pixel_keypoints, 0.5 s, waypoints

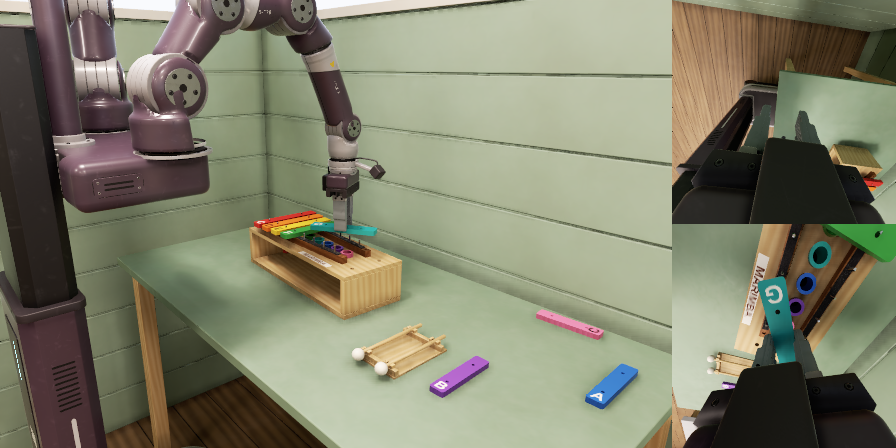R 17 -1 1190, 0 96 30, 34 -28 90, 29. L -625 -147 1424, 0 96 30, 80 -17 57, 37. Base. Camera 1298, 0 -95 -30

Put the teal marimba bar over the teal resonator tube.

R487417558490490562485484552 L272356500288419500267422500 B500500500
